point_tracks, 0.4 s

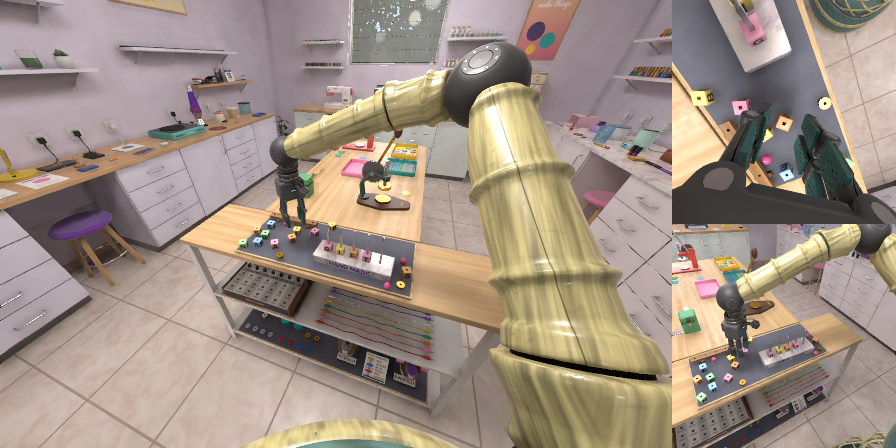R -146 -21 782, 1 82 58, -88 28 -39, 40. Base. Head -12 36. Camera 578, 0 -81 -59
0: (288.9, 185.6, 0.713)
1: (301.3, 214.6, 0.794)
2: (284.9, 219.3, 0.771)
base: (0.000, 0.000, 0.000)
head: (-0.209, 0.627)

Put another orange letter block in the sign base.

0: (285.9, 198.5, 0.748)
1: (298.2, 225.2, 0.828)
2: (282.0, 229.2, 0.808)
